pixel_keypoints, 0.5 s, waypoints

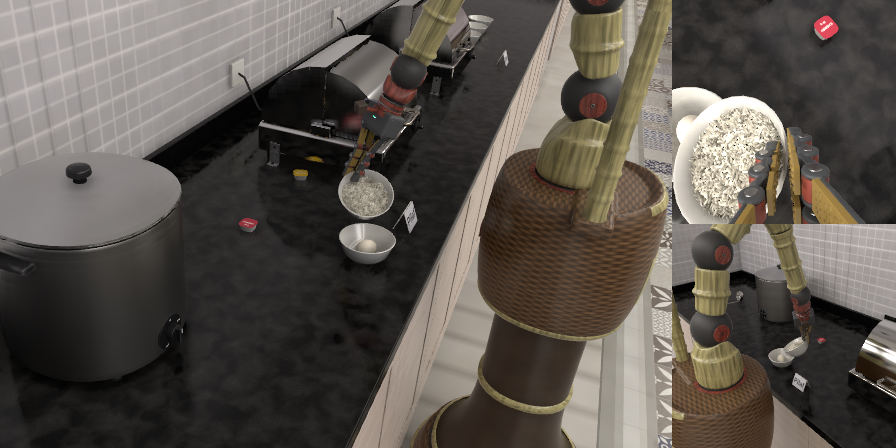R 46 -126 1620, -43 81 40, -50 -59 64, 7. Camera 887, 7 -85 -51

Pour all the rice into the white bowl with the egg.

R539371464515433476510425469
